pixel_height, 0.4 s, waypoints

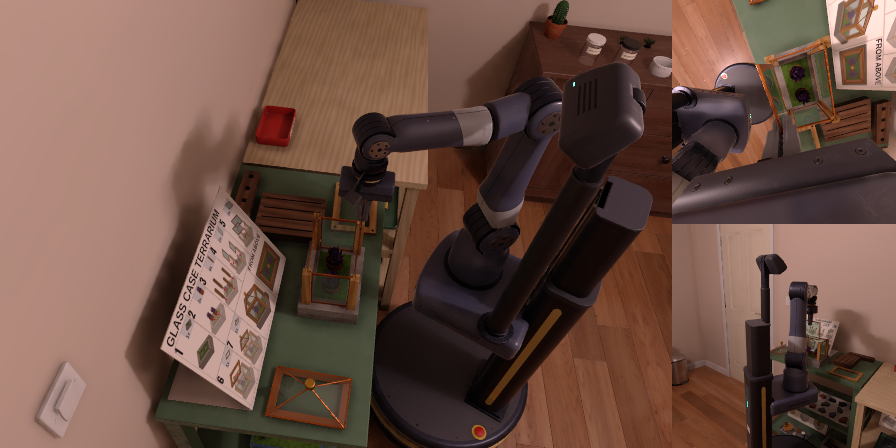R 101 842 732, -1 100 0, -99 -1 12, 3. Base. Camera 1143, 4 77 64, 100 -5 0

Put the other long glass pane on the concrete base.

R361216295500500500497 B500500500
